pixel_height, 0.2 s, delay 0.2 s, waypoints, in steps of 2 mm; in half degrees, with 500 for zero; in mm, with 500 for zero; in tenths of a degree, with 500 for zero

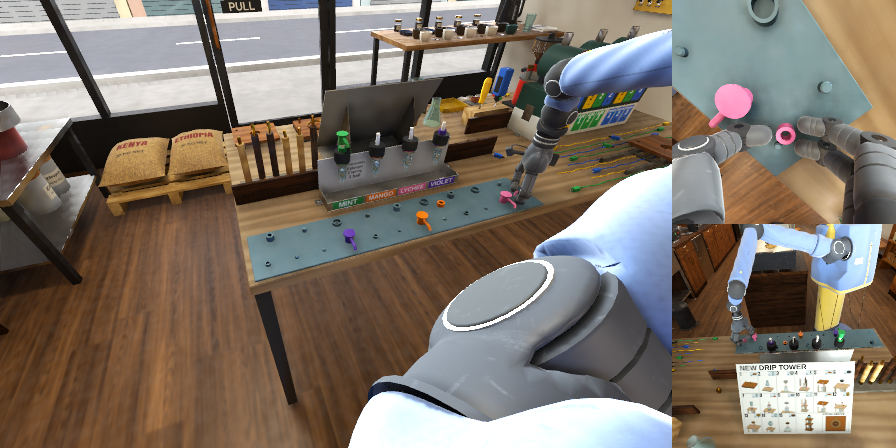R 572 566 773, 0 100 0, 43 0 90, 27, tips 0 -26 159, 15 25 160, -15 24 160. Base. Camera 1375, 0 66 75, 100 0 0

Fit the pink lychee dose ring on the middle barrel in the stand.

R517195404500500500490t500504500i500495500m500495500 B500500500
